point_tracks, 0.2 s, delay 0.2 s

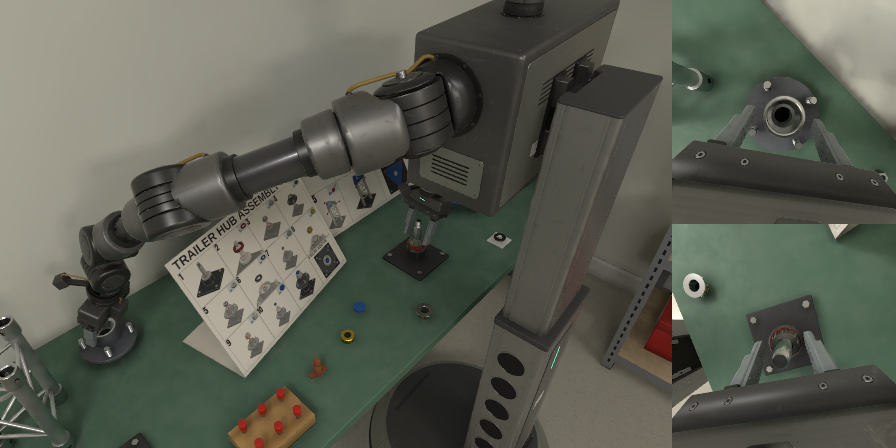R 213 28 1241, -19 88 44, -65 -45 62, 54. L -516 226 1056, -34 67 66, 25 -61 75, 78. Base. Camera 885, -4 -78 -62
0: (429.1, 192.0, 1.188)
1: (427.3, 240.3, 1.218)
2: (405.9, 227.1, 1.264)
10: (103.9, 293.6, 0.977)
11: (116.1, 308.1, 1.093)
12: (88.7, 342.1, 1.019)
base: (0.000, 0.000, 0.000)

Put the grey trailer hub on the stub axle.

0: (431.1, 169.8, 1.147)
1: (429.3, 220.3, 1.177)
2: (407.1, 207.4, 1.223)
10: (104.1, 298.2, 0.988)
11: (112.3, 316.7, 1.093)
12: (93.2, 340.6, 1.041)
